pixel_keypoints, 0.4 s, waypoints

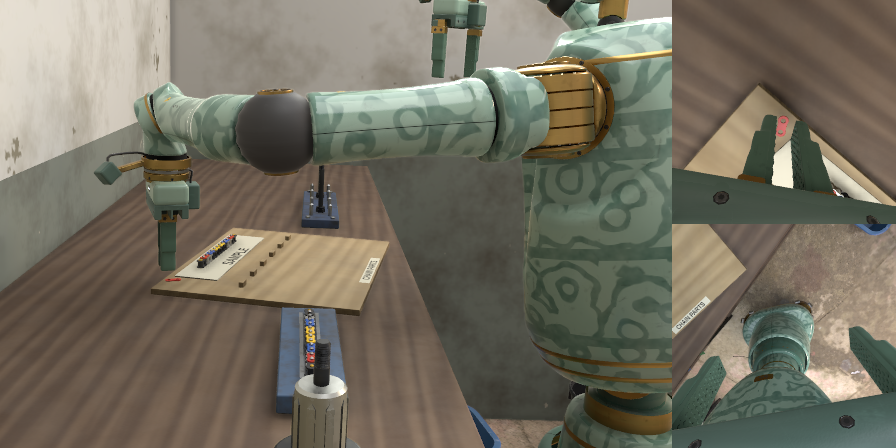R 210 -271 1317, -4 97 23, 59 -16 79, 110. L -246 52 1082, -5 97 23, -33 -23 91, 15. Camera 1205, 5 -97 -23

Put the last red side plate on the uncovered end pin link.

R622165500 L331453505330567504334578505
